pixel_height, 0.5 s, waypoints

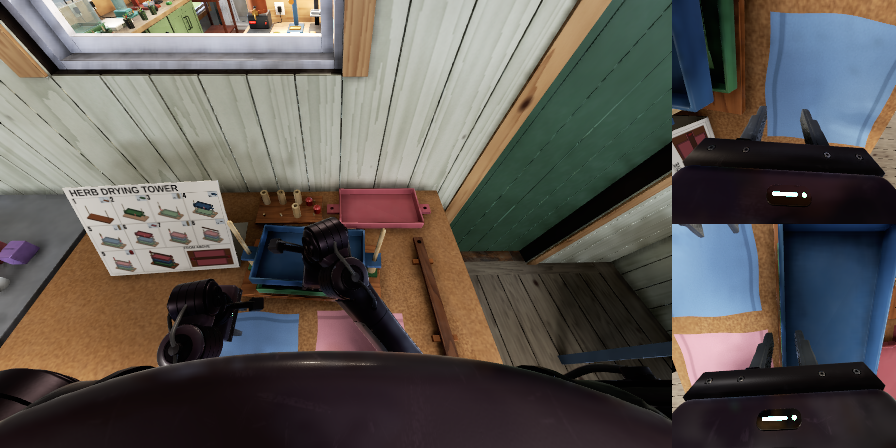R -65 545 223, -23 97 6, 0 -6 100, 30. L -245 612 132, 0 100 6, 0 6 -100, 48. Base. Head 0 54. Camera 717, 0 81 58, 100 -1 0

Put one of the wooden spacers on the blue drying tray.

R343278185535446474500 L238319105 B500500500
